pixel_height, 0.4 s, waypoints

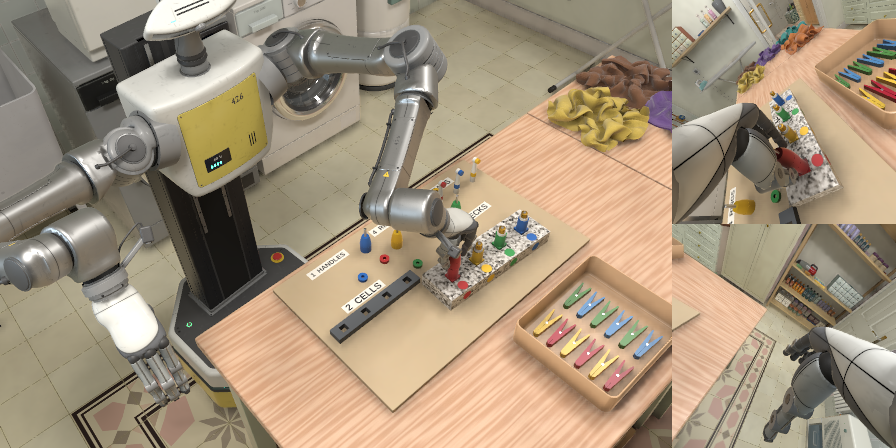R -323 827 490, 0 100 0, 58 0 -82, 104, tips 9 -10 133, 25 112 135, 7 113 135, -11 113 131. L 186 967 793, -1 100 0, -74 0 -67, 19, tips 15 -26 134, 17 -76 135, 7 -47 80, -11 -44 71. Base. Camera 1076, -4 73 68, 100 6 0

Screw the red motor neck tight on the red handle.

R161360249 L454256111500410499501t500500500i500501500m500500500r500500500 B500500500
